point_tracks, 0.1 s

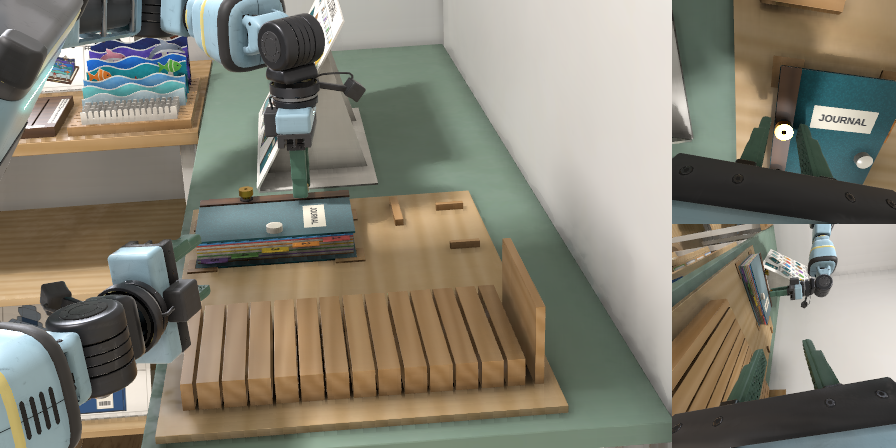R -150 46 1172, 31 -30 90, -14 -95 -27, 45. L -50 -58 1615, 6 92 38, -5 38 -92, 32. Base. Camera 628, -5 -92 -38
0: (137.8, 309.7, 1.064)
1: (197.0, 296.1, 1.181)
2: (186.1, 237.3, 1.163)
10: (294.7, 102.8, 1.569)
11: (299.1, 189.5, 1.591)
12: (301.9, 176.8, 1.639)
base: (0.000, 0.000, 0.000)

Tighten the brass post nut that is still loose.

10: (294.6, 102.8, 1.569)
11: (298.9, 189.8, 1.589)
12: (302.0, 176.5, 1.640)
